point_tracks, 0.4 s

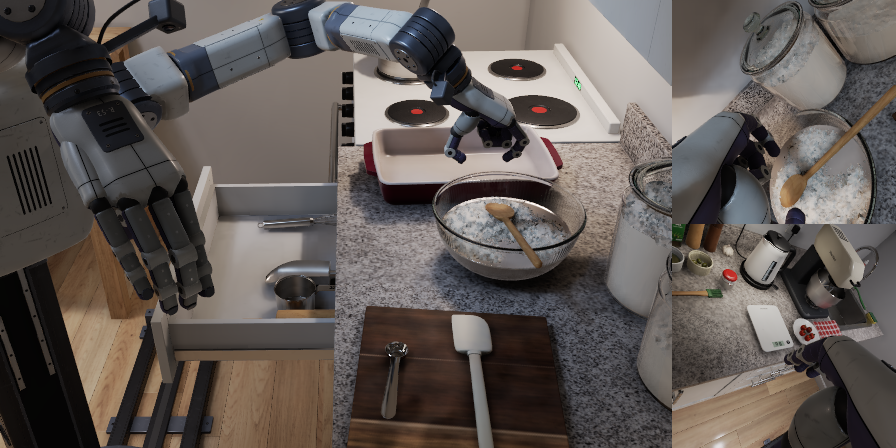R -149 27 624, 2 84 54, 66 40 -64, 96, tips 15 -12 123, 21 106 124, 4 106 125, -13 107 122, -28 104 102. L 230 -98 1140, 2 77 64, -100 2 2, 36, tips 15 -12 112, 15 -82 113, 6 -44 74, -10 -40 66, -22 -39 60. Base. Camera 908, -2 -84 -54
0: (135.9, 125.7, 0.558)
1: (126.9, 227.1, 0.661)
2: (196.7, 285.3, 0.587)
3: (0.015, -0.012, 0.123)
4: (0.021, 0.106, 0.124)
5: (0.004, 0.106, 0.125)
6: (-0.013, 0.107, 0.122)
7: (-0.028, 0.104, 0.102)
10: (491.6, 91.4, 1.064)
11: (464.9, 160.3, 1.141)
12: (501.2, 159.6, 1.140)
13: (0.015, -0.012, 0.112)
14: (0.015, -0.082, 0.113)
15: (0.006, -0.044, 0.074)
16: (-0.010, -0.040, 0.066)
17: (-0.022, -0.039, 0.060)
base: (0.000, 0.000, 0.000)

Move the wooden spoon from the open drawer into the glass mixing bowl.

done
